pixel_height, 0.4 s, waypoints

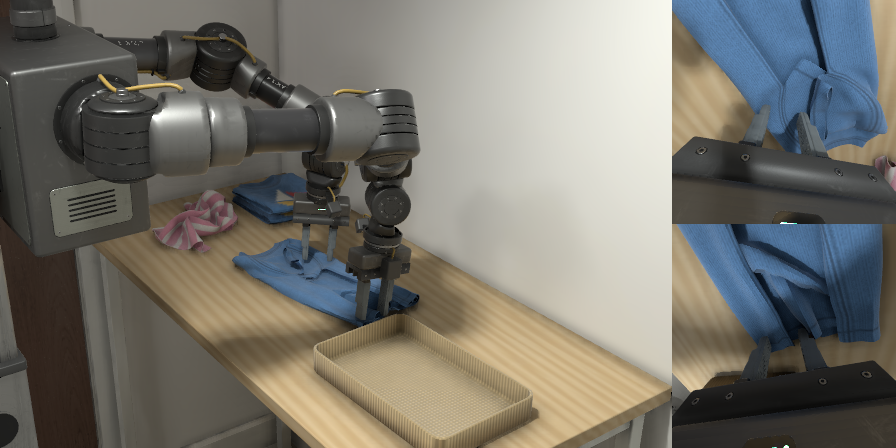R 64 847 1519, -12 99 -9, 81 15 57, 39. L -39 839 1738, -9 100 -1, -100 -9 -3, 38. Base. Camera 867, 0 41 91, 100 0 0

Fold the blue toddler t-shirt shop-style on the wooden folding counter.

R377303028509501488500 L325250034500501491500 B500500500
